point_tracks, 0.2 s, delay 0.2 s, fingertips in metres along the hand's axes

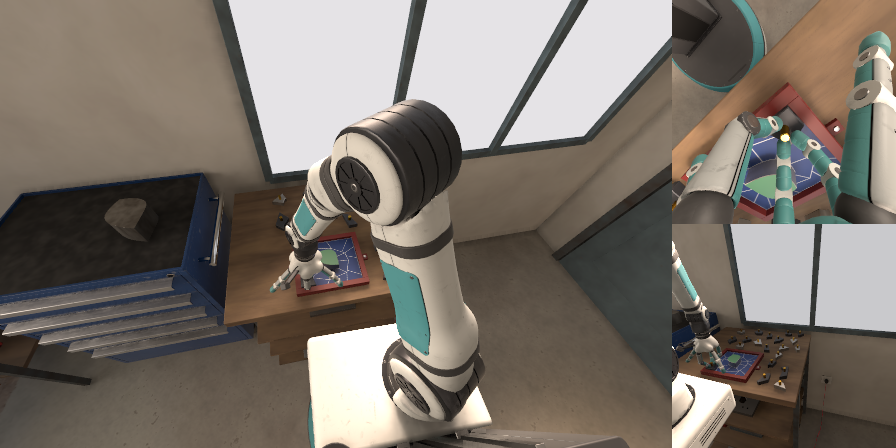R -93 177 819, -4 63 78, -11 -78 62, 17, tips 0 -17 147, 108 -35 134, 10 13 147, -10 13 147, -104 -34 136. Base. Camera 804, 0 -62 -79
0: (304.6, 258.0, 0.726)
1: (306.7, 282.2, 0.808)
2: (306.3, 272.0, 0.831)
3 thumb: (0.000, -0.017, 0.147)
4 index: (0.108, -0.035, 0.134)
5 middle: (0.010, 0.013, 0.147)
6 ring: (-0.010, 0.013, 0.147)
7 little: (-0.104, -0.034, 0.136)
base: (0.000, 0.000, 0.000)

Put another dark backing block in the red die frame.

0: (303.3, 244.9, 0.718)
1: (305.4, 270.6, 0.800)
2: (305.2, 260.6, 0.822)
4 index: (0.112, -0.037, 0.130)
7 little: (-0.112, -0.036, 0.130)
